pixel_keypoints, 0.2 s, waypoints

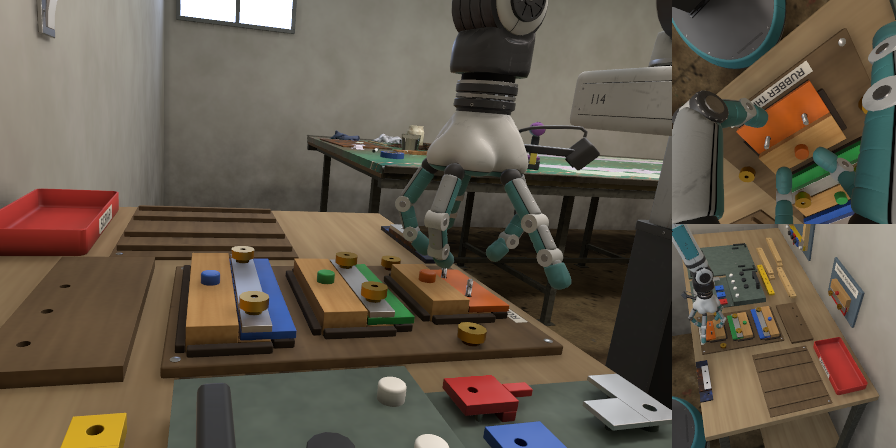R 136 31 537, -8 97 23, -96 -2 -26, 62, tips 0 -38 141, 108 -35 133, 23 32 140, -23 32 141, -107 -35 134. Base. Camera 195, 8 -97 -23

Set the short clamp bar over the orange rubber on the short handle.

R636359492652528493585527492t500500500i505499495m500500500r499500500l495498496 B500499500
